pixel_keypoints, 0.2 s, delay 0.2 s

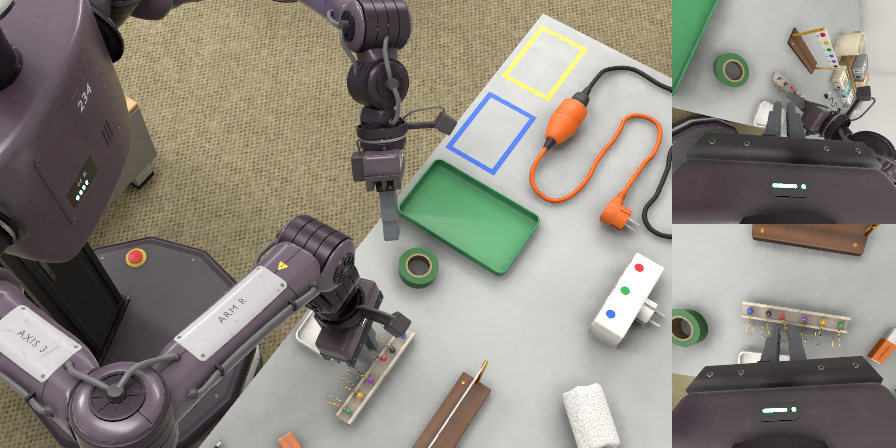R 46 182 1184, 28 54 79, -39 82 -42, 12. L 78 8 1156, 11 95 30, -13 31 -94, 7. Camera 1176, -1 -46 -89

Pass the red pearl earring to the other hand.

R508633477535666483527691487 L546383500552513499555502502
